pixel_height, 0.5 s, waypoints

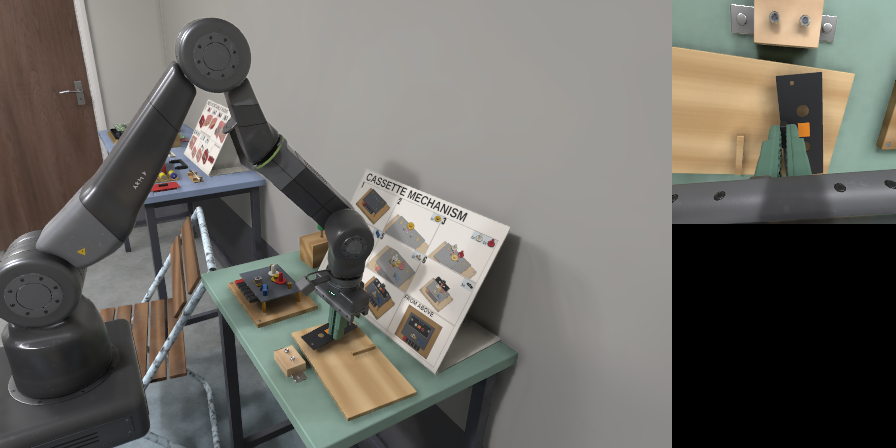R 11 564 762, -9 99 11, -64 -14 76, 5. Camera 607, 1 40 92, 100 -2 0

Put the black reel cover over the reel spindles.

R308282094495422494495
